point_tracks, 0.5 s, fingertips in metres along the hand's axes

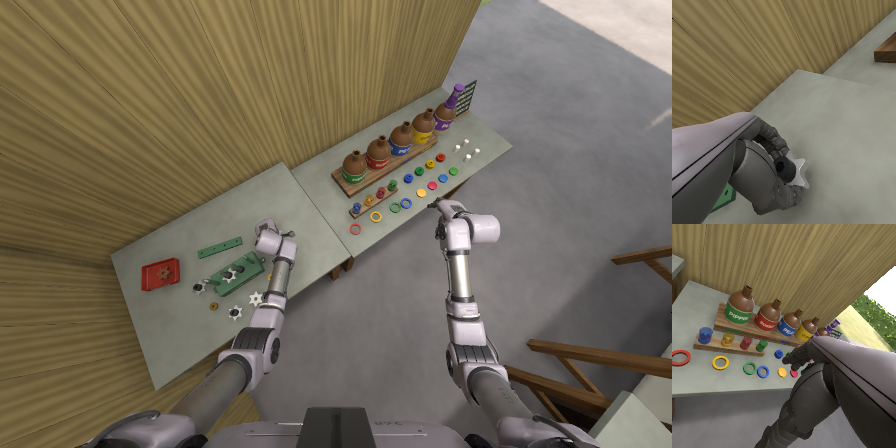R 351 -12 793, 0 36 93, 0 -93 36, 96, tips 15 -12 123, 26 105 124, 5 106 125, -16 106 122, -40 102 103. L -257 39 949, 0 36 93, 46 83 -32, 40, tips 15 -19 124, 23 -72 126, 5 -75 126, -13 -67 121, -33 -68 109. Base. Camera 954, 0 -36 -93
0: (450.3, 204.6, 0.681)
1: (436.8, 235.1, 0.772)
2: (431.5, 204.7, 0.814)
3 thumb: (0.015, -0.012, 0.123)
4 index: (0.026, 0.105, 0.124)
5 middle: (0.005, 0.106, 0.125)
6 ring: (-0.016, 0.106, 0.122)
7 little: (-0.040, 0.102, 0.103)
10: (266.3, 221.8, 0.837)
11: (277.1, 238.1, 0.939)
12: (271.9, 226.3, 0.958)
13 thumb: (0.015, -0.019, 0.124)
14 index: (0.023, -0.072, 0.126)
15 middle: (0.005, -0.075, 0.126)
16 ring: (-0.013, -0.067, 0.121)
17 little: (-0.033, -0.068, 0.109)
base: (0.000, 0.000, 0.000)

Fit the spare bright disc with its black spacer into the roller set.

0: (450.3, 204.6, 0.681)
1: (436.7, 235.1, 0.772)
2: (431.4, 204.7, 0.814)
10: (243.8, 224.7, 0.730)
11: (258.2, 240.8, 0.835)
12: (253.6, 230.9, 0.849)
13 thumb: (0.016, -0.035, 0.121)
14 index: (0.022, -0.064, 0.124)
15 middle: (0.005, -0.068, 0.124)
16 ring: (-0.013, -0.066, 0.121)
17 little: (-0.032, -0.068, 0.109)
